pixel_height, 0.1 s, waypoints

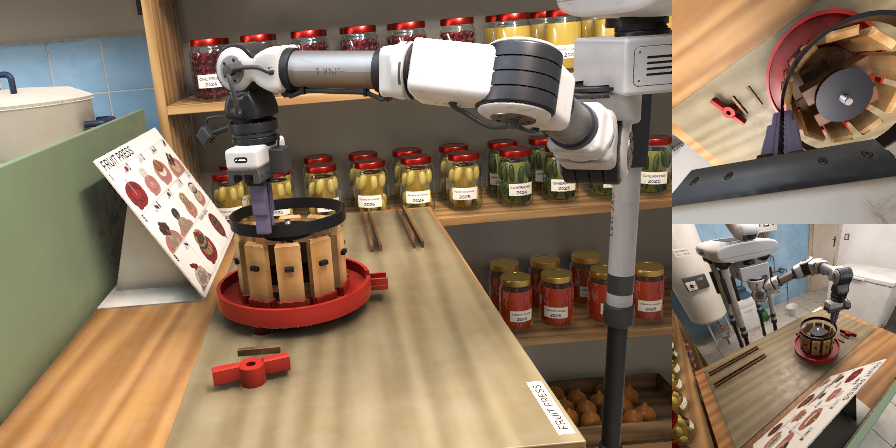R -124 255 926, 1 100 0, 27 0 96, 3. Base. Camera 432, -2 27 96, 100 8 0

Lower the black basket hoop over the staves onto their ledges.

R263228169500500500497 B500500500
